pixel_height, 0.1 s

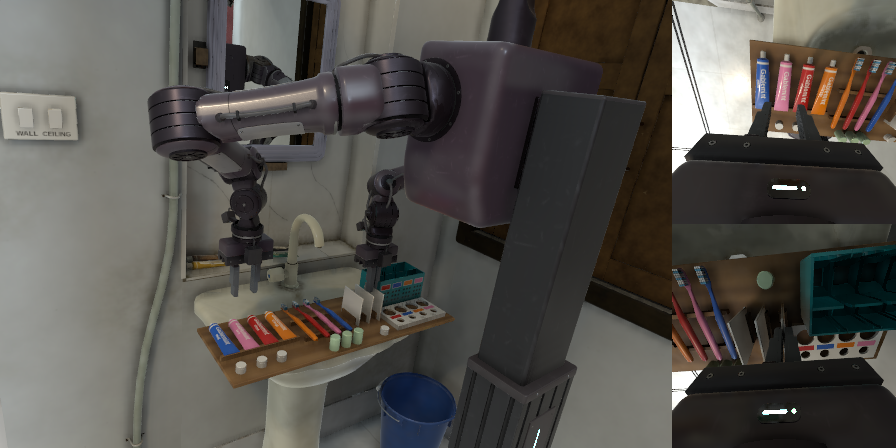R 158 534 1111, 0 100 0, 83 0 56, 3. L -154 481 922, 0 100 0, 81 0 58, 36. Base. Camera 623, 4 31 95, 99 -11 0

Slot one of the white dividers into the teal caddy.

R371285089500500500498 L243287142500500500500 B500500500
